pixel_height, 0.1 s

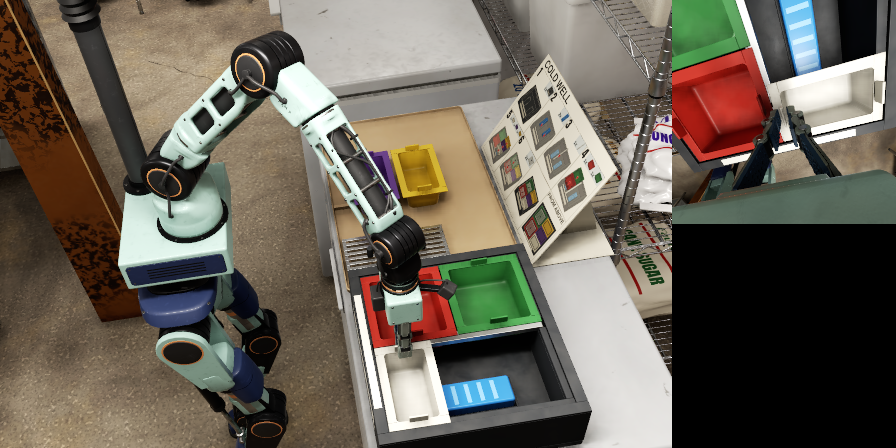R 21 1178 822, 1 100 -1, 12 -1 -99, 15. Base. Camera 1316, -6 72 70, 100 9 0

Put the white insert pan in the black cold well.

R402341144500500500501 B500500500
